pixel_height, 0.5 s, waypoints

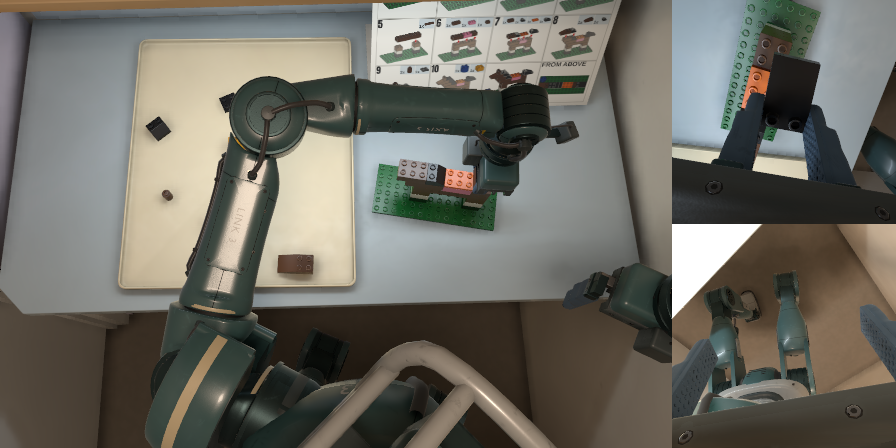R 318 652 69, 0 100 0, 89 0 -45, 110. L 222 845 314, 0 100 0, -7 0 -100, 31. Base. Camera 1028, 0 96 27, 100 0 0

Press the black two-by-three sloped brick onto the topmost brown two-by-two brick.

R623322376500500500500 L493176138501510499489 B500500500
